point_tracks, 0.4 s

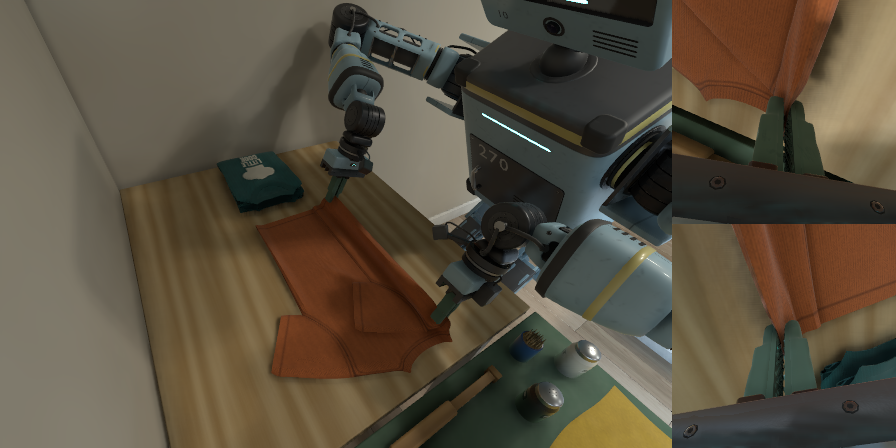R -10 -70 795, -36 79 50, -77 5 -63, 4. L 191 166 567, -36 79 50, 77 -5 64, 4. Base. Camera 536, 8 -73 -68
0: (348.6, 153.9, 0.736)
1: (334.5, 196.0, 0.803)
2: (327.3, 195.9, 0.788)
10: (478.0, 266.6, 0.507)
11: (443.1, 312.3, 0.574)
12: (435.9, 315.4, 0.559)
base: (0.000, 0.000, 0.000)

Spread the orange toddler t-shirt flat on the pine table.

0: (352.1, 158.6, 0.752)
1: (338.5, 199.3, 0.820)
2: (332.3, 199.5, 0.807)
10: (478.3, 270.3, 0.523)
11: (445.1, 314.0, 0.591)
12: (438.8, 316.9, 0.578)
